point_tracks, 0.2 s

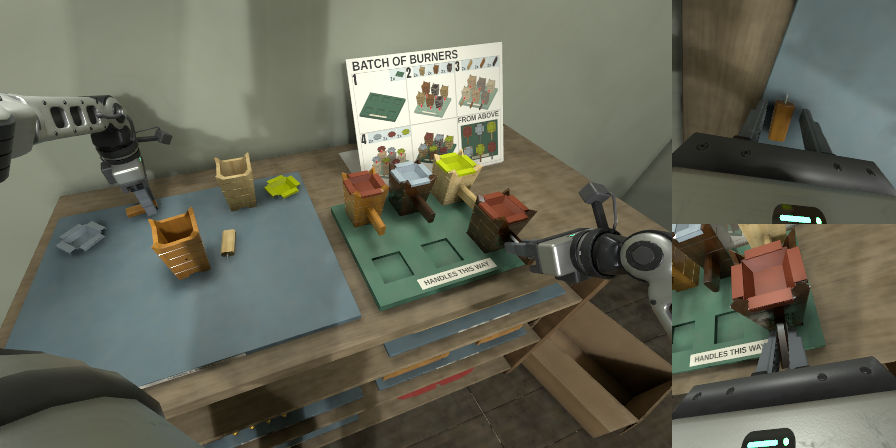R 331 41 563, -25 1 97, 94 -21 25, 13. L -423 -49 699, 0 71 70, 49 61 -62, 46. Base. Head 26 45. Camera 1339, 0 -71 -71
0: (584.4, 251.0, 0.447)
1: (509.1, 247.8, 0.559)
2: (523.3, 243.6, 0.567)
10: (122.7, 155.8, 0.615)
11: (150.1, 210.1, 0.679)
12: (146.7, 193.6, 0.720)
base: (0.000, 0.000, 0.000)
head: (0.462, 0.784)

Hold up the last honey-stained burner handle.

0: (584.1, 251.6, 0.448)
1: (511.6, 247.3, 0.561)
2: (520.4, 244.7, 0.566)
10: (123.2, 156.8, 0.617)
11: (150.5, 210.9, 0.680)
12: (147.1, 194.3, 0.721)
